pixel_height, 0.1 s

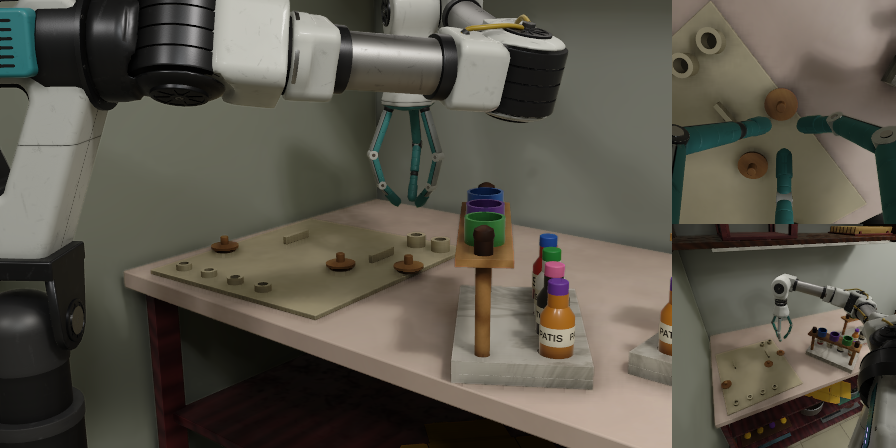R 107 335 1396, 0 100 0, -29 0 -96, 27, tips 0 -20 199, 17 10 200, -17 10 200. Base. Camera 467, -1 26 97, 100 3 0

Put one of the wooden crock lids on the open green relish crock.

R407228079500494499499t500500501i500500500m500500500 B500500500
